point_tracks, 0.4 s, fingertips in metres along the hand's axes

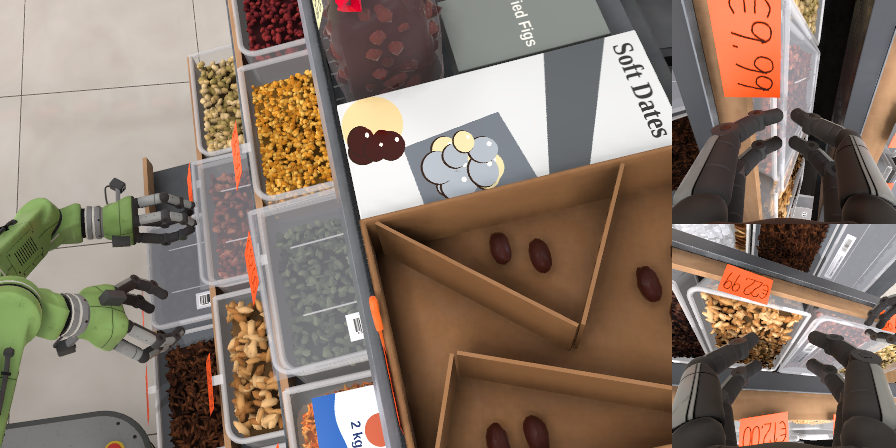R -270 148 1166, 59 14 79, -46 -75 48, 55, tips 18 -36 147, 18 35 147, -18 35 147, -18 -35 147. L -272 -10 1382, 97 -5 25, 19 -50 -85, 7, tips 18 14 146, 18 -9 143, -18 -9 144, -18 14 146. Camera 2070, 8 -49 -87
0: (94.6, 315.4, 1.071)
1: (168.9, 338.4, 1.148)
2: (151.9, 299.4, 1.184)
3 thumb: (0.018, -0.036, 0.147)
4 index: (0.018, 0.035, 0.147)
5 middle: (-0.018, 0.035, 0.147)
6 ring: (-0.018, -0.035, 0.147)
10: (118.9, 220.5, 1.352)
11: (187.1, 213.6, 1.370)
12: (186.7, 221.1, 1.393)
13 thumb: (0.018, 0.014, 0.146)
14 index: (0.018, -0.009, 0.143)
15 middle: (-0.018, -0.009, 0.144)
16 ring: (-0.018, 0.014, 0.146)

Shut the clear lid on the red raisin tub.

0: (94.4, 315.6, 1.071)
1: (168.7, 338.6, 1.148)
2: (151.7, 299.5, 1.184)
6 ring: (-0.018, -0.036, 0.147)
10: (98.6, 223.3, 1.348)
11: (167.3, 210.2, 1.348)
12: (167.2, 229.4, 1.407)
13 thumb: (0.018, 0.033, 0.147)
14 index: (0.018, -0.033, 0.146)
15 middle: (-0.018, -0.033, 0.147)
16 ring: (-0.018, 0.033, 0.147)
